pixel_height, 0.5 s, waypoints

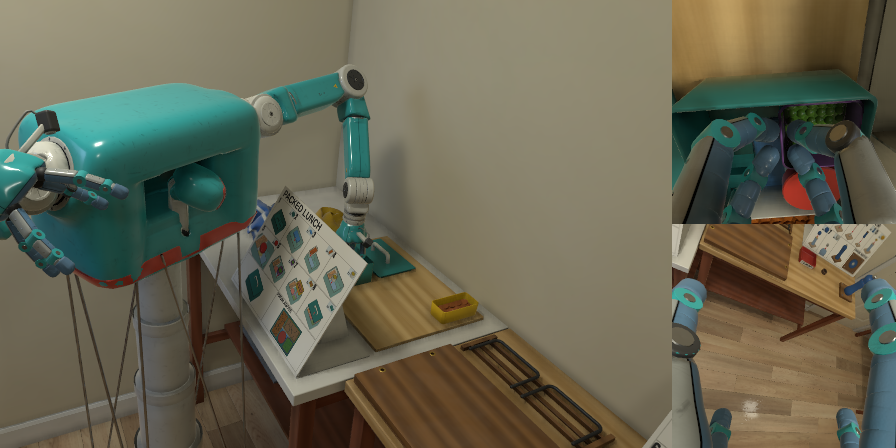R -276 349 608, 77 63 10, 10 5 -99, 126, tips 0 -73 123, 72 0 123, 0 72 123, -72 0 123. L 100 803 1344, -5 100 -1, -33 -3 -94, 13, tips 0 12 123, 14 0 122, 0 -14 122, -13 0 123. Base. Camera 879, 4 46 89, 100 -9 0

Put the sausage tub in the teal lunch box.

R082230530r500500500 L363252117500530499499t500501500i500500500m500501501r500500500
